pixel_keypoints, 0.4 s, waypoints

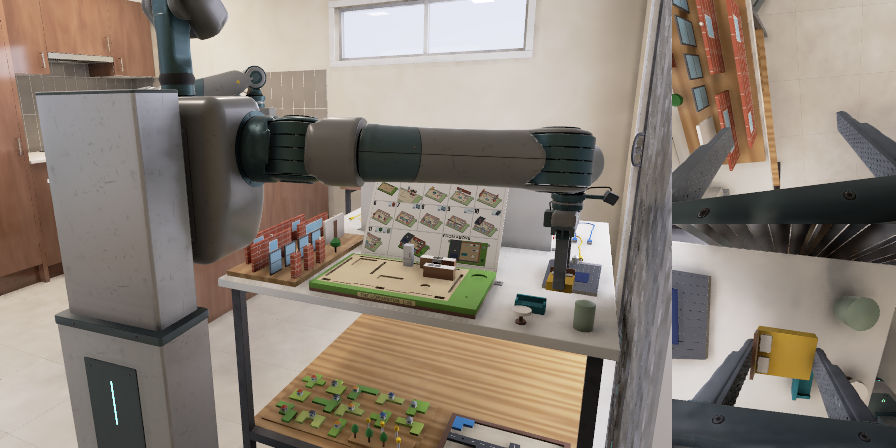R 519 126 1152, 3 97 25, -49 23 -84, 69. L -257 -214 1645, 2 97 25, -92 -8 39, 128. Base. Camera 478, -2 -97 -25

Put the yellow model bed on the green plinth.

R660471564661536558654549568 L420347500403401500441403500 B500500500
